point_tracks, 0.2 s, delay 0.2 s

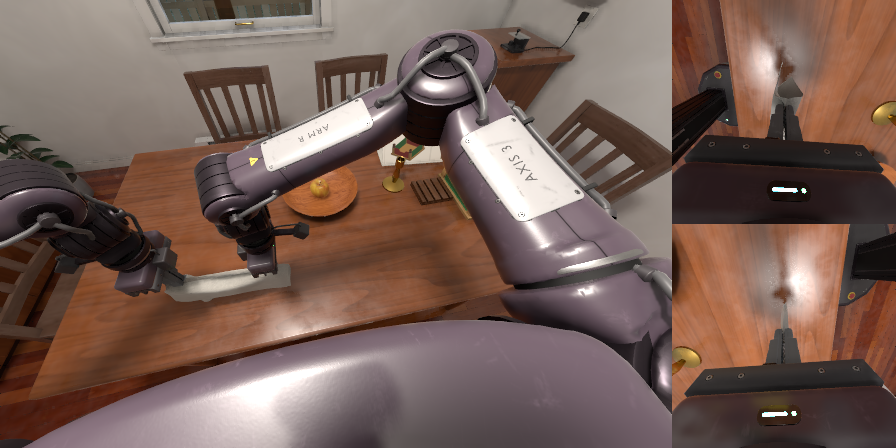R -152 101 540, -1 56 83, 20 81 -55, 2. L -357 125 501, 0 55 83, -20 -81 54, 2. Base. Head -12 56. Camera 666, 1 -56 -83
0: (258.3, 240.1, 0.440)
1: (271.6, 260.7, 0.546)
2: (272.1, 269.1, 0.534)
10: (135.5, 255.6, 0.401)
11: (176.3, 274.2, 0.507)
12: (174.4, 283.6, 0.495)
base: (0.000, 0.000, 0.000)
head: (-0.207, 0.976)

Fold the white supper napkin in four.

0: (260.1, 239.9, 0.441)
1: (273.3, 260.9, 0.546)
2: (273.7, 268.4, 0.535)
10: (136.8, 254.9, 0.401)
11: (177.0, 273.5, 0.507)
12: (175.1, 283.4, 0.494)
base: (0.002, -0.094, -0.003)
head: (-0.209, 0.976)
